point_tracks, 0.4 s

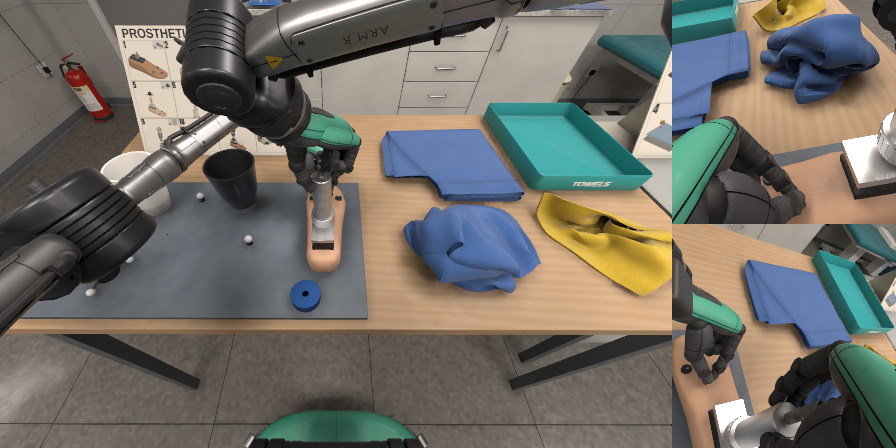R -24 -67 407, 0 63 77, 69 -56 46, 22, tips 16 28 124, 24 64 125, 7 67 125, -10 42 56, -22 41 51. L -26 -57 568, 8 92 39, -98 14 -11, 0, tips 20 -42 124, 16 -52 126, 6 -45 64, -10 -43 57, -22 -41 52. Base. Head 0 42. Camera 1265, 0 -63 -77
0: (314.4, 99.9, 0.314)
1: (308.7, 185.3, 0.397)
2: (328.8, 171.9, 0.417)
3: (0.016, 0.028, 0.124)
4: (0.024, 0.064, 0.125)
5: (0.007, 0.067, 0.125)
6: (-0.010, 0.042, 0.056)
7: (-0.022, 0.041, 0.051)
10: (316.4, 136.6, 0.521)
11: (318.0, 196.7, 0.567)
12: (327.5, 195.5, 0.569)
13: (0.020, -0.042, 0.124)
14: (0.016, -0.052, 0.126)
15: (0.006, -0.045, 0.064)
16: (-0.010, -0.043, 0.057)
17: (-0.022, -0.041, 0.052)
base: (0.000, 0.000, 0.000)
head: (0.000, 0.732)

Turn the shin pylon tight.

0: (315.2, 101.0, 0.315)
1: (311.9, 183.4, 0.402)
2: (327.4, 175.7, 0.413)
4: (0.023, 0.064, 0.125)
5: (0.007, 0.068, 0.125)
6: (-0.009, 0.043, 0.056)
7: (-0.021, 0.041, 0.051)
10: (317.3, 141.6, 0.528)
11: (318.7, 200.7, 0.573)
12: (328.2, 199.5, 0.575)
13: (0.016, -0.050, 0.121)
14: (0.018, -0.044, 0.123)
15: (0.006, -0.045, 0.065)
17: (-0.021, -0.041, 0.053)
